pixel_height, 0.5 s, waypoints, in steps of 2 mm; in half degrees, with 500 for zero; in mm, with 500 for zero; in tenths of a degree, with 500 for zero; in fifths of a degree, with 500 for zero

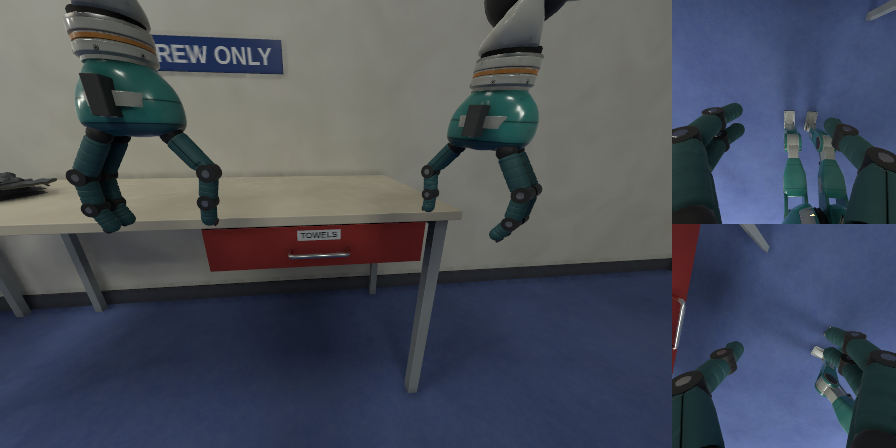R 176 93 298, -2 99 11, 60 10 -79, 84, tips 0 -51 146, 12 50 147, -12 50 147. L -203 80 252, 0 100 1, 100 0 10, 84, tips 0 51 145, 12 -50 147, -12 -50 147. Base. Head -6 20. Camera 984, 0 34 94, 100 0 0

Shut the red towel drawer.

done
